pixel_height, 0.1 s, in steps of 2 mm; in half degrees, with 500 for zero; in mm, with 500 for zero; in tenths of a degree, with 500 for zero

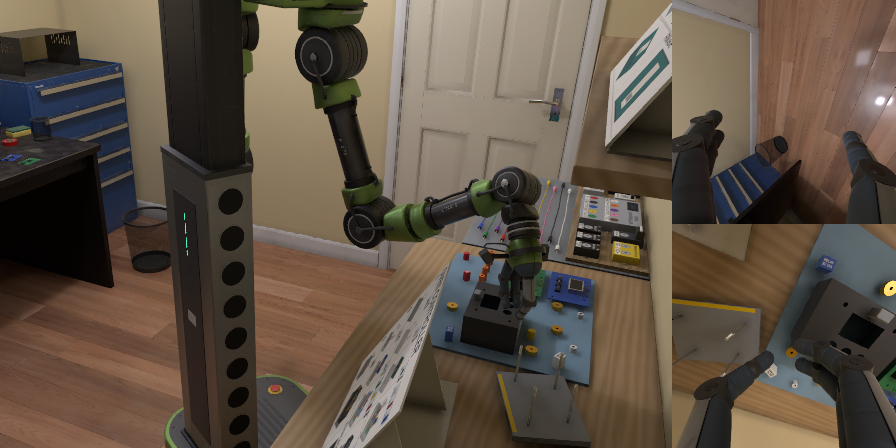R 375 635 1045, 3 100 1, -14 -1 99, 22, tips 0 -20 145, 12 20 146, -12 19 146. L -416 854 2118, 18 74 65, -26 67 -69, 126, tips 0 75 145, 12 -74 147, -12 -74 147. Base. Camera 1620, 1 41 91, 100 -3 0

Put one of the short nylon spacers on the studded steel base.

R509290489503484497495t500501500i500498500m500499500 L214196383500500500500 B500500500
